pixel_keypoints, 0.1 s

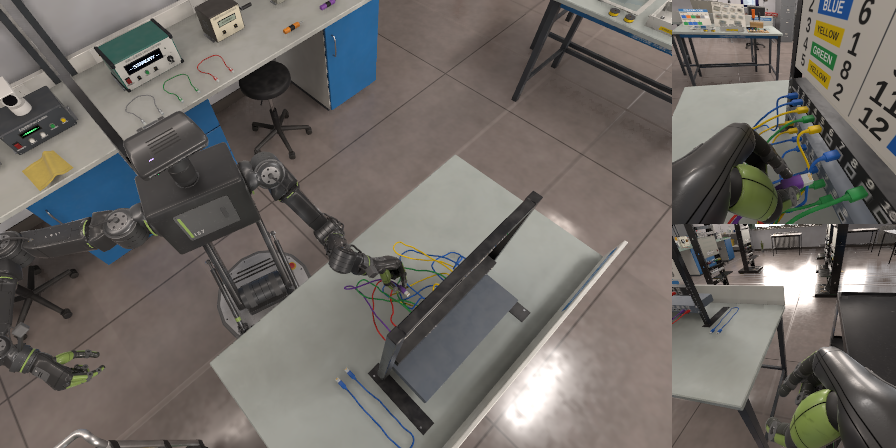R -651 376 1025, 55 3 83, 60 68 -42, 15, tips 15 26 124, 15 67 125, 7 44 74, -10 40 66, -21 39 60. L 196 189 1140, 48 78 40, -74 61 -29, 2, tips 16 -34 125, 16 -57 126, 7 -45 63, -10 -43 56, -22 -41 51. Base. Camera 1322, -6 -49 -87

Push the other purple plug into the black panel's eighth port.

R209724500260698498263710502t500500500i500500500m500500500r500500500l501500500 L553560496570605497573601495t502482494i503518493m500500500r500500500l501500501 B500500500
